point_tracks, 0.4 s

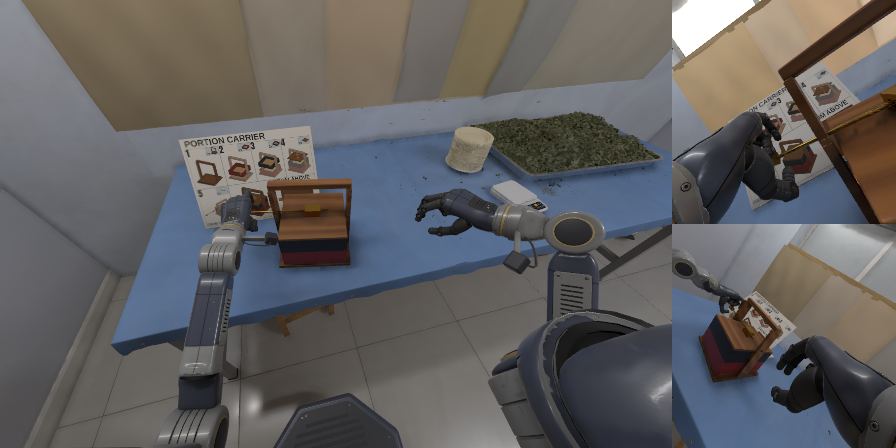R 211 -2 544, -39 31 87, -62 -79 0, 26, tips 15 27 124, 23 67 125, 6 67 125, -10 40 66, -22 39 60. L -242 -36 702, 0 2 100, 15 99 -2, 28, tips 16 -17 106, 16 -77 108, 7 -43 74, -10 -40 66, -21 -39 59. Base. Head -12 47. Camera 1382, 0 -68 -73
0: (473.5, 201.6, 0.440)
1: (432.9, 229.8, 0.544)
2: (420.6, 214.2, 0.545)
3: (0.015, 0.027, 0.124)
4: (0.023, 0.067, 0.125)
5: (0.006, 0.067, 0.125)
6: (-0.010, 0.040, 0.066)
7: (-0.022, 0.039, 0.060)
10: (236.4, 207.6, 0.582)
11: (254.5, 218.8, 0.702)
12: (252.1, 202.9, 0.702)
13: (0.016, -0.017, 0.106)
14: (0.016, -0.077, 0.108)
15: (0.007, -0.043, 0.074)
16: (-0.010, -0.040, 0.066)
17: (-0.021, -0.039, 0.059)
base: (0.000, 0.000, 0.000)
head: (-0.209, 0.819)

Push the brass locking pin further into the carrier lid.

0: (473.6, 201.7, 0.440)
1: (433.0, 229.8, 0.544)
2: (420.7, 214.2, 0.545)
3: (0.015, 0.026, 0.124)
7: (-0.021, 0.039, 0.060)
10: (218.9, 209.1, 0.580)
11: (243.8, 219.2, 0.700)
12: (241.8, 203.1, 0.700)
13: (0.016, -0.017, 0.107)
